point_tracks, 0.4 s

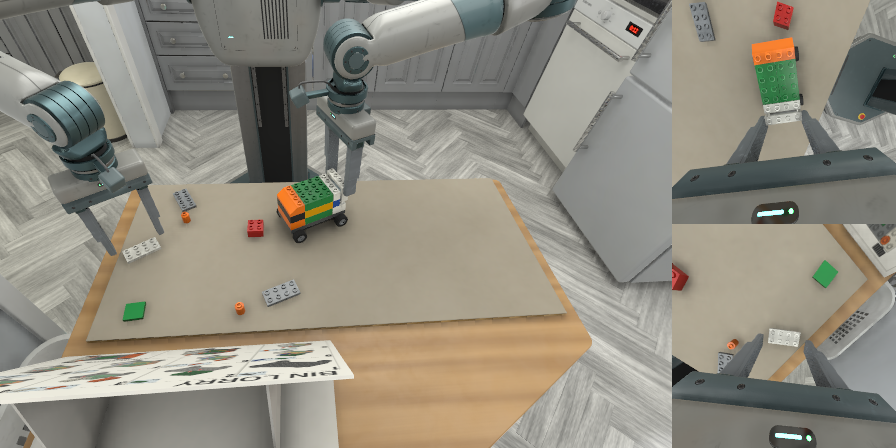R -381 24 686, -5 67 74, -79 43 -44, 76. L 9 -94 748, -5 67 74, -50 -66 56, 63. Base. Camera 594, 5 -67 -74
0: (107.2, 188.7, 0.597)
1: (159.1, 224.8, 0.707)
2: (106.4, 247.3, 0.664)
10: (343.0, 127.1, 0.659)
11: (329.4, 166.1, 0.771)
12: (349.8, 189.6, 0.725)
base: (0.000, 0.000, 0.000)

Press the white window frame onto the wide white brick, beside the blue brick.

10: (341.7, 128.4, 0.660)
11: (329.5, 168.6, 0.769)
12: (347.2, 189.3, 0.728)
